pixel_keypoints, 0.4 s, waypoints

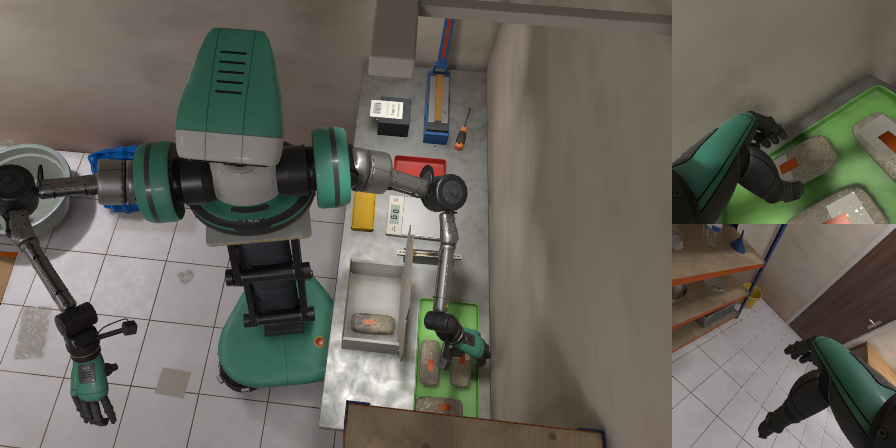R -501 378 1304, 0 49 87, 10 87 -48, 96, tips 15 -12 123, 21 106 124, 4 106 125, -13 107 122, -28 104 102. L 361 383 1638, -3 54 84, -99 -14 5, 66, tips 15 -6 124, 21 -87 126, 4 -88 125, -12 -88 122, -27 -88 109. Base. Camera 1687, 0 -49 -87

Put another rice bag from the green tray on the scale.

R257730500 L633684525607704523640710523t500499500i500500500m500500500r500500500l499498499 B500500500
